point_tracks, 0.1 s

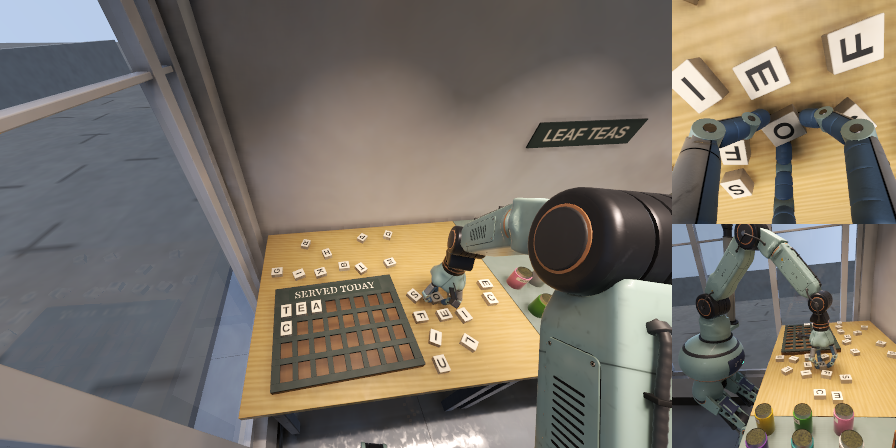R 323 232 718, 0 74 67, -75 -44 49, 34, tips 0 -25 147, 22 13 147, -22 12 147. Base. Camera 671, 0 -75 -66
0: (448.4, 273.0, 0.638)
1: (444.0, 300.5, 0.705)
2: (427.7, 290.3, 0.731)
3: (0.000, -0.025, 0.147)
4: (0.022, 0.013, 0.147)
5: (-0.022, 0.012, 0.147)
base: (0.000, 0.000, 0.000)

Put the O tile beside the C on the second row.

0: (448.4, 273.0, 0.638)
1: (441.3, 298.9, 0.709)
2: (430.2, 291.9, 0.727)
3: (0.000, -0.016, 0.143)
4: (0.011, 0.007, 0.142)
5: (-0.010, 0.006, 0.141)
